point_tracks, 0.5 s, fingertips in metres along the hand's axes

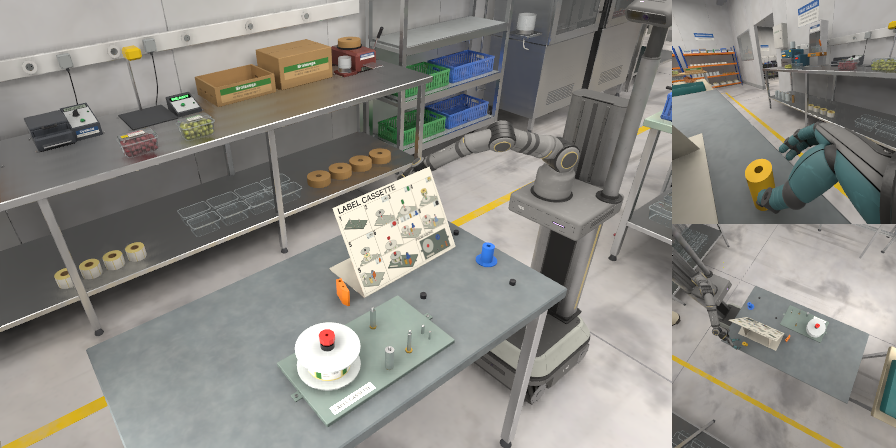R 178 -58 1863, -24 95 -22, -93 -16 32, 51, tips 12 8 105, 18 71 105, 3 71 105. Base. Camera 1062, -4 -83 -55
0: (389.1, 178.1, 1.889)
1: (391.3, 209.1, 1.852)
2: (373.2, 206.2, 1.875)
3 thumb: (0.012, 0.008, 0.105)
4 index: (0.018, 0.071, 0.105)
5 middle: (0.003, 0.071, 0.105)
base: (0.000, 0.000, 0.000)

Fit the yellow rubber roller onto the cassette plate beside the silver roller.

0: (387.1, 188.4, 1.885)
1: (389.3, 219.7, 1.847)
2: (371.1, 216.7, 1.870)
